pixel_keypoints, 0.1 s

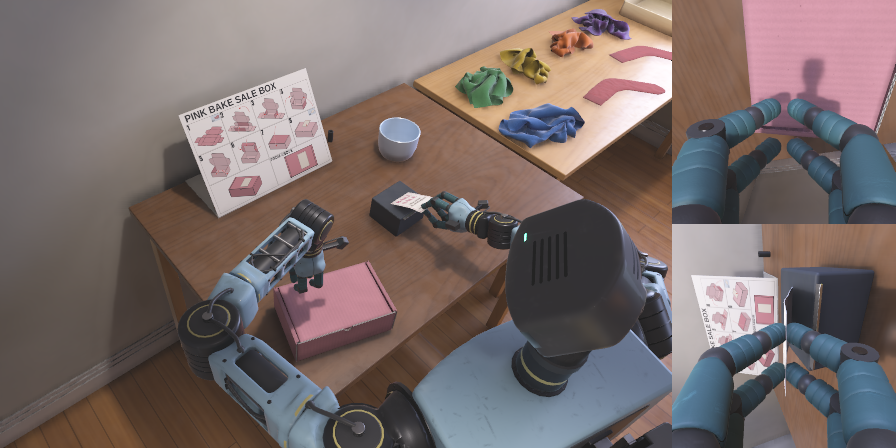R 253 -50 1393, -66 -31 69, 17 83 53, 0, tips 18 -4 130, 19 8 130, -19 7 130, -19 -5 130. L -73 125 1160, -12 58 80, 37 77 -51, 4, tips 18 10 131, 19 -10 131, -19 -10 131, -19 10 131. Base. Camera 1093, 7 -68 -73

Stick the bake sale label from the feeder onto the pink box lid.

R634483474596456474597470477t500508496i500489495m500490495r500512494 L476528517474577517470565517t500500500i500500501m500500500r500500500 B500500500
